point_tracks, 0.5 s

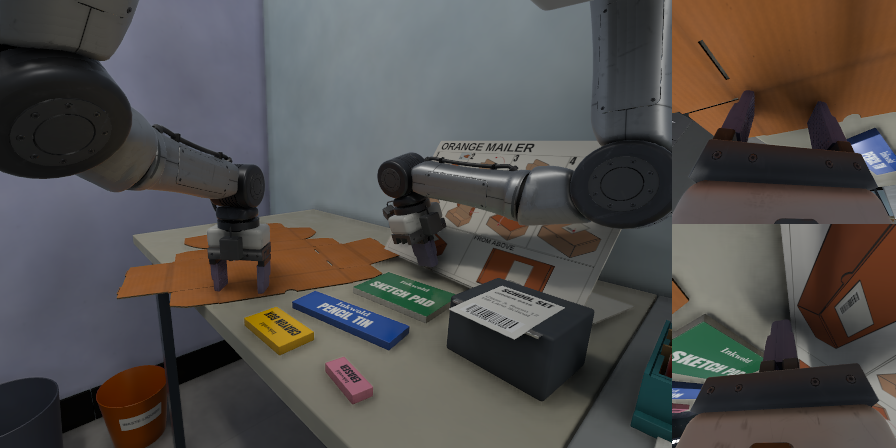R 180 69 678, 31 94 17, 82 -35 46, 0. L -168 104 615, -1 97 23, 100 3 -9, 67. Base. Camera 260, 1 -97 -23
0: (409.7, 200.6, 0.657)
1: (422.6, 260.3, 0.673)
2: (429.6, 256.2, 0.682)
10: (237.4, 215.6, 0.587)
11: (264.9, 282.4, 0.611)
12: (217.6, 280.0, 0.619)
base: (0.000, 0.000, 0.000)

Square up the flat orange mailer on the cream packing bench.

0: (416.4, 200.9, 0.668)
1: (429.0, 259.5, 0.684)
2: (435.8, 255.6, 0.694)
10: (235.1, 226.7, 0.589)
11: (262.7, 293.0, 0.612)
12: (215.5, 290.5, 0.620)
